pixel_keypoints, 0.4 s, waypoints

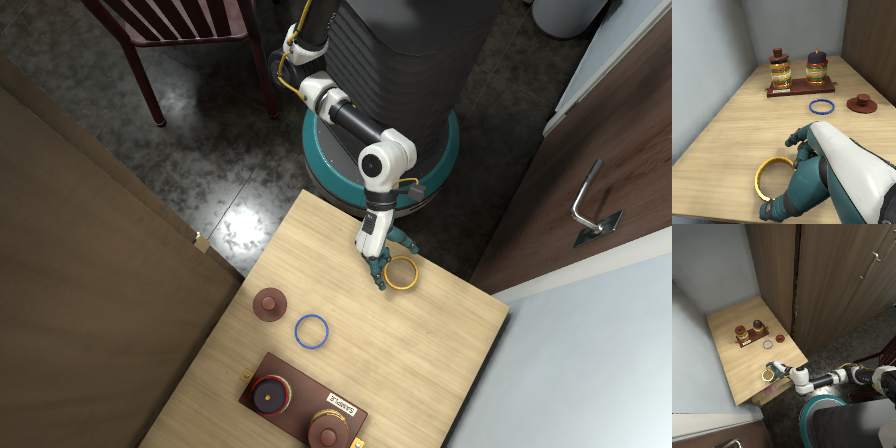R 124 87 1056, 51 63 59, -67 72 -18, 59, tips 15 -3 125, 15 97 125, 6 44 74, -10 40 66, -21 39 60. Base. Camera 1080, 1 -25 -97

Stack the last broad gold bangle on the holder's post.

R532509507571544506548584507t500504500i500495500m500500499r500500500l501500500 B500500500
